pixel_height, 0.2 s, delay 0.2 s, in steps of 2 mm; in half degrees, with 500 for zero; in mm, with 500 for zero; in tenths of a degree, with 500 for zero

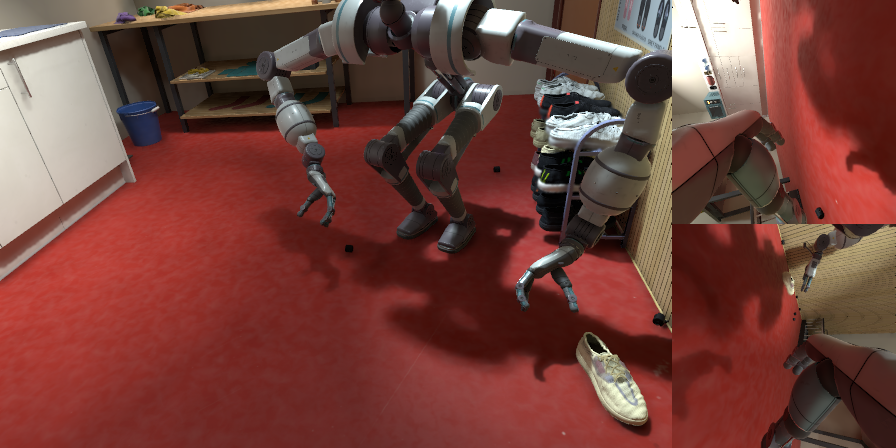R -180 862 1510, -50 66 -56, 75 0 -66, 108, tips 21 -7 153, 30 122 155, 5 122 154. L 493 922 999, -15 52 -84, 99 1 -17, 107, tips 21 6 153, 30 -122 155, 6 -122 154. Base. Camera 1109, -6 51 86, 99 11 0

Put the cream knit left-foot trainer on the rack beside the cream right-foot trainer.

R312216123500500500499i500500500m500500500 L588318084494482500500t500499500i500501500m500500500 B500500500
